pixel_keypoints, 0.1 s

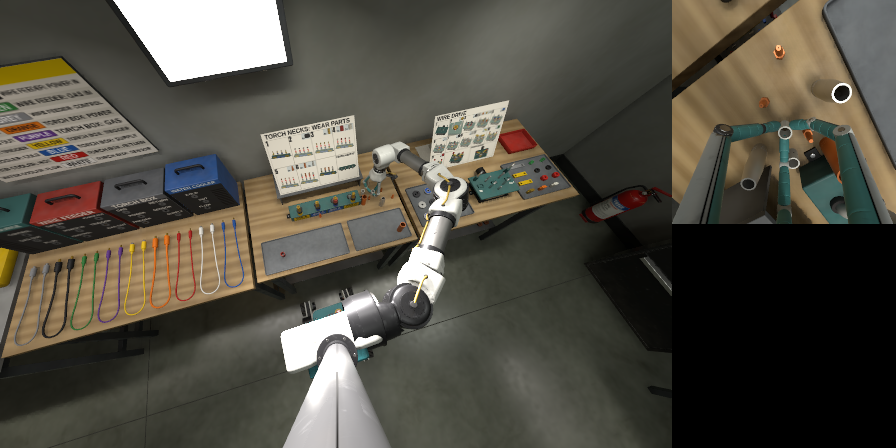R 204 -178 1232, 0 40 92, -74 62 -26, 16, tips 0 -12 199, 13 8 199, -13 8 199. Base. Camera 1081, 0 -40 -92

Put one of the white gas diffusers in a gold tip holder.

R539431500537449498534452502t500510496i486492495m513492495 B500500500
